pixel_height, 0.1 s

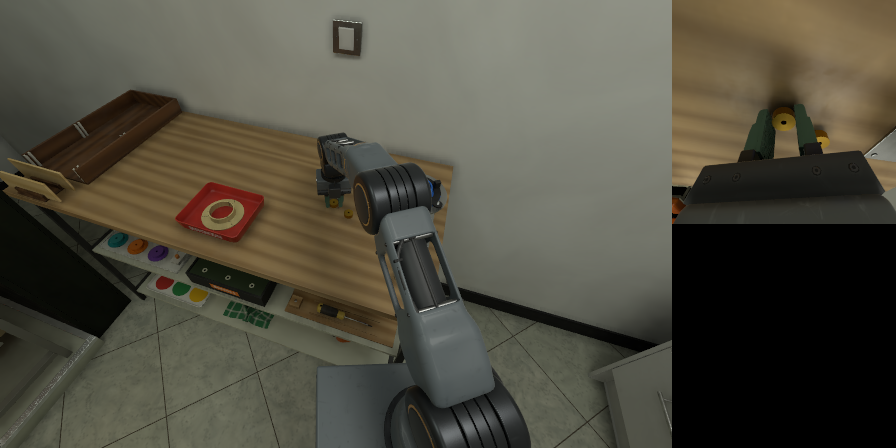R -6 635 626, 0 100 2, 100 0 8, 25. Base. Head -2 50. Camera 661, 0 77 64, 100 0 0

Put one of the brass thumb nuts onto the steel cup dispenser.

R333198030500500500490 B500500500 E501500
